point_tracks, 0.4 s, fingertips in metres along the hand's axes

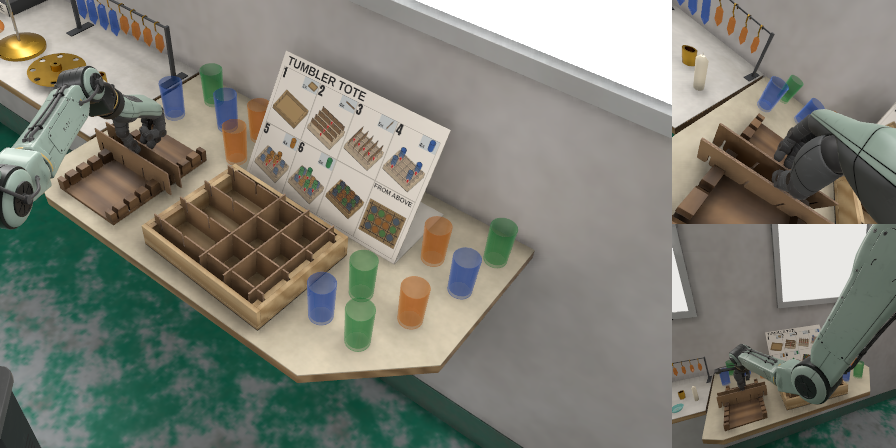R -439 -181 1676, -4 70 72, 62 -54 56, 12, tips 19 40 148, 31 72 150, 8 72 150, -13 48 80. Base. Camera 1160, 3 -70 -72
0: (131.9, 99.1, 1.590)
1: (134.8, 146.0, 1.667)
2: (145.8, 139.1, 1.685)
3 thumb: (0.019, 0.040, 0.148)
4 index: (0.031, 0.072, 0.150)
5 middle: (0.008, 0.072, 0.150)
6 ring: (-0.013, 0.048, 0.080)
base: (0.000, 0.000, 0.000)

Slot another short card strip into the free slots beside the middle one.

0: (131.9, 99.1, 1.590)
1: (136.5, 144.8, 1.670)
2: (144.1, 140.1, 1.682)
3 thumb: (0.019, 0.044, 0.148)
4 index: (0.031, 0.066, 0.150)
5 middle: (0.008, 0.065, 0.150)
6 ring: (-0.013, 0.048, 0.079)
